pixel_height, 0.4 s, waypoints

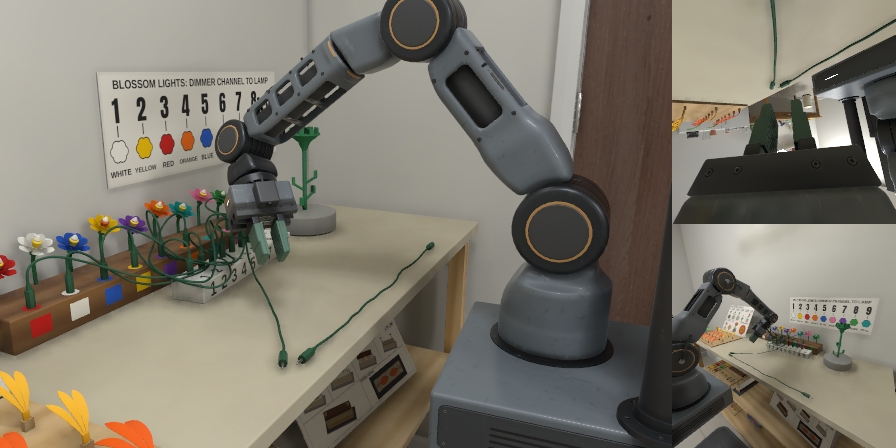R -93 260 827, 28 75 -60, 90 0 43, 20. Base. Camera 366, 0 25 97, 100 0 0

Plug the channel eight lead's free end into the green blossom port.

R278316049460529487500
